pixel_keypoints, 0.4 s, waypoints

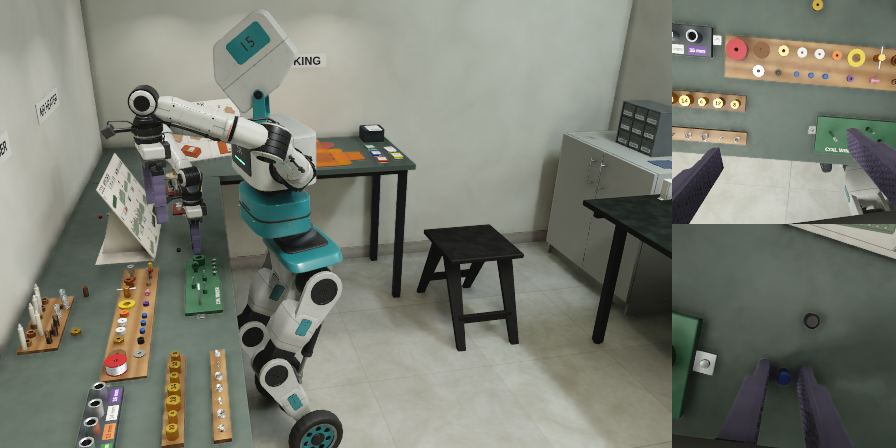R -481 83 2050, -1 92 39, -33 -37 87, 29. L -431 -38 1431, -1 92 39, -43 -36 83, 128. Base. Camera 899, 1 -92 -39

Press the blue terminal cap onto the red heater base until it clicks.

R357486500361536506360533494 L315403500 B500500500
